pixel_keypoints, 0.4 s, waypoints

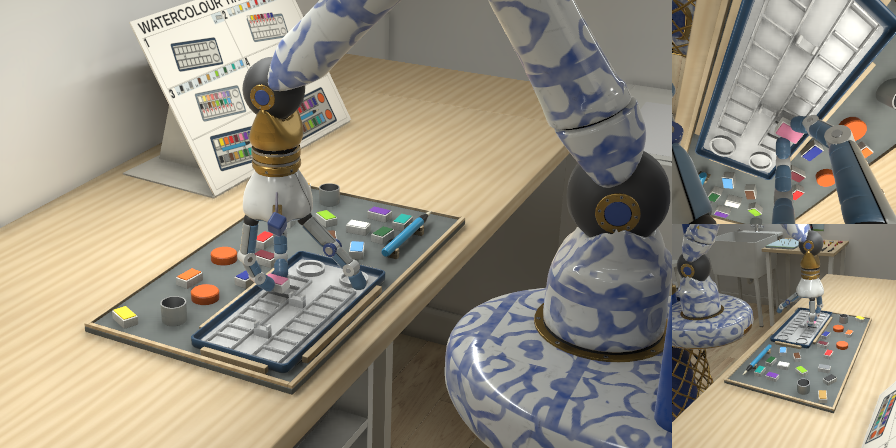R -71 66 1436, 1 90 43, -89 -19 42, 82, tips 0 -112 126, 16 8 147, -15 8 147. Base. Camera 716, 0 -91 -42

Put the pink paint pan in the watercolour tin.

R441449499473588501414566497t500500500i492499497m508498497 B500500500
